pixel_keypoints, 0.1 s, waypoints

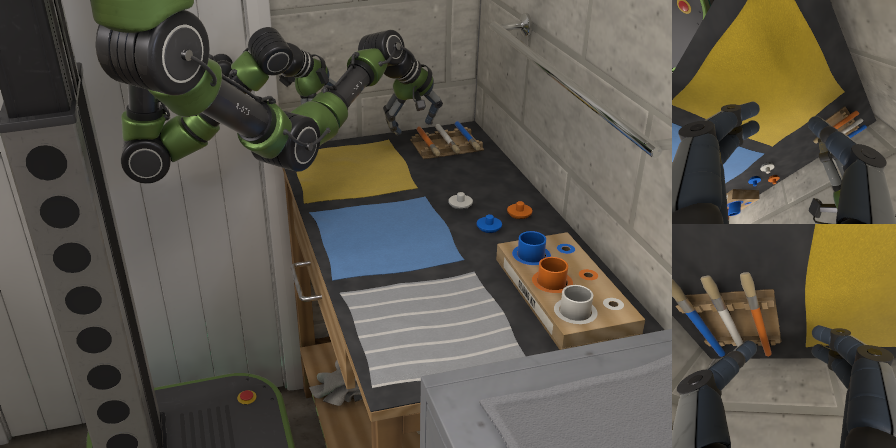R 177 -234 1814, 6 65 76, -97 23 -11, 61, tips 0 -40 145, 12 39 146, -12 39 147. L -10 -232 1757, 38 74 55, 55 -66 52, 54, tips 0 36 146, 12 -35 146, -12 -35 146. Base. Camera 1649, -5 -85 -53

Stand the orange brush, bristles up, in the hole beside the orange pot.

R576287500593342500557353500t500500500i500500500m500500500 L473277500503330500485359499t500500499i500500500m500500500 B507503500
